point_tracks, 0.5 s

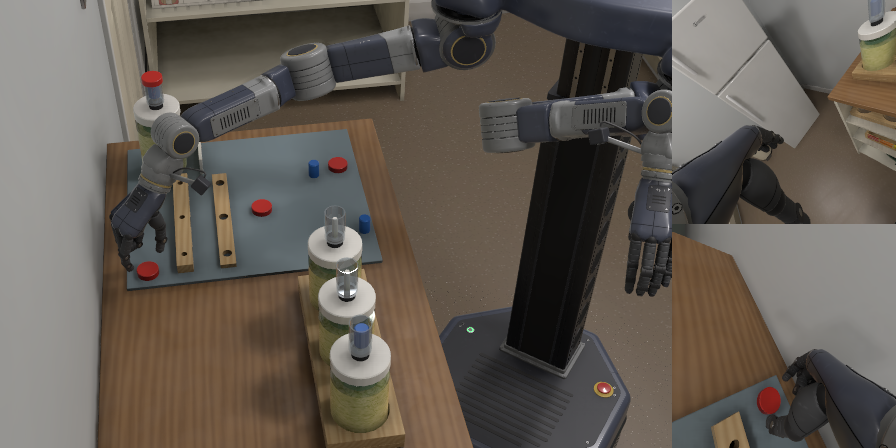R -352 59 1784, 0 74 67, -70 48 -53, 34, tips 15 13 125, 15 80 125, 6 44 74, -10 40 66, -21 39 60. L 469 58 1529, 1 74 68, 22 -66 72, 96, tips 15 12 123, 21 -106 124, 4 -106 125, -13 -107 122, -28 -104 102. Base. Camera 2158, 0 -74 -67
0: (134.0, 205.9, 1.703)
1: (155.1, 247.6, 1.798)
2: (131.3, 262.4, 1.769)
3: (0.015, 0.013, 0.125)
4: (0.015, 0.080, 0.125)
5: (0.006, 0.044, 0.074)
6: (-0.010, 0.040, 0.066)
7: (-0.021, 0.039, 0.060)
10: (649.0, 202.3, 1.448)
11: (632.8, 234.9, 1.571)
12: (632.9, 285.5, 1.487)
13: (0.015, 0.012, 0.123)
14: (0.021, -0.106, 0.124)
15: (0.004, -0.106, 0.125)
16: (-0.013, -0.107, 0.122)
17: (-0.028, -0.104, 0.102)
base: (0.000, 0.000, 0.000)

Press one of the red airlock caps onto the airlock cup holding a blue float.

0: (134.2, 208.0, 1.705)
1: (155.4, 249.5, 1.801)
2: (131.4, 264.2, 1.772)
3: (0.015, 0.013, 0.124)
4: (0.015, 0.081, 0.125)
6: (-0.010, 0.041, 0.066)
10: (649.3, 202.3, 1.448)
11: (633.0, 234.8, 1.571)
12: (633.1, 285.5, 1.487)
